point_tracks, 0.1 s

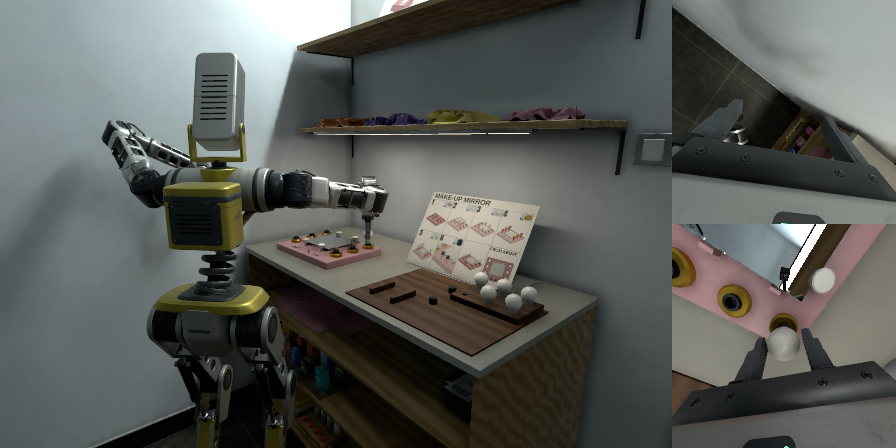R 133 43 1612, 1 98 22, 13 -22 97, 48. L -563 -16 1539, -29 88 37, 47 -20 86, 110. Base. Camera 493, -1 -97 -22
0: (367.5, 204.8, 1.586)
1: (366.8, 235.6, 1.579)
2: (367.6, 231.5, 1.645)
10: (197.0, 191.1, 1.495)
11: (204.5, 215.9, 1.595)
12: (178.6, 222.3, 1.484)
base: (0.000, 0.000, 0.000)

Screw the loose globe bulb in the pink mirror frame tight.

0: (367.4, 204.8, 1.586)
1: (371.0, 235.4, 1.582)
2: (363.5, 231.7, 1.643)
